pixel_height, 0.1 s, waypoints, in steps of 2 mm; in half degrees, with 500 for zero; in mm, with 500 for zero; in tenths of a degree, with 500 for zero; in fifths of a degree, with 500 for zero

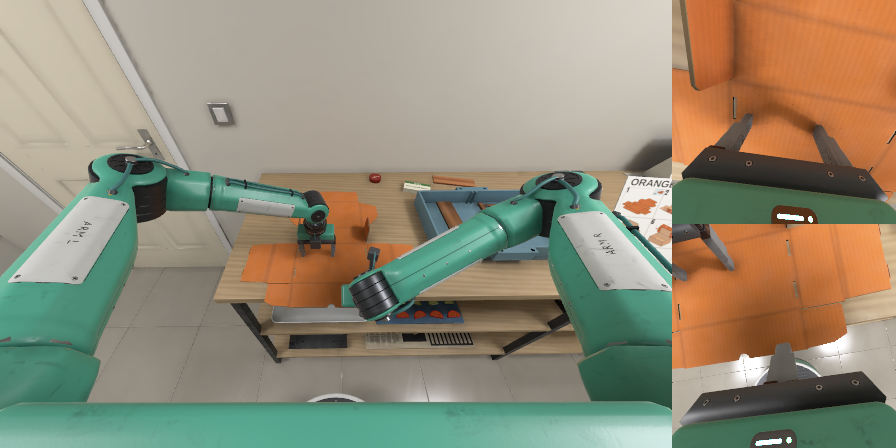R 69 573 282, 1 90 43, 100 -1 0, 0. L -62 618 463, 0 100 0, 100 0 0, 90. Base. Head 0 46. Camera 1493, 0 72 70, 100 0 0

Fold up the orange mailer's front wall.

R356317422512500500501 L317254433500500501501 B500500499 E496499
